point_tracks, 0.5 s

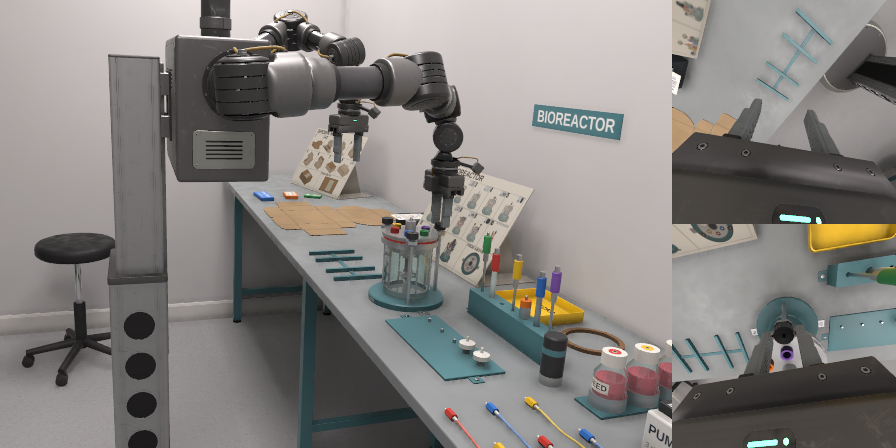R 258 -8 1568, -4 97 24, 40 23 -89, 33. L 31 -187 1792, -5 97 24, -76 12 -64, 60. Base. Camera 552, 5 -97 -24
0: (443.6, 171.7, 1.540)
1: (433.6, 217.3, 1.592)
2: (445.3, 222.2, 1.544)
10: (348.3, 113.9, 1.763)
11: (335.3, 157.6, 1.766)
12: (356.6, 156.1, 1.817)
base: (0.000, 0.000, 0.000)

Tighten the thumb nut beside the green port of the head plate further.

0: (437.6, 159.7, 1.505)
1: (423.1, 207.6, 1.544)
2: (444.4, 210.4, 1.523)
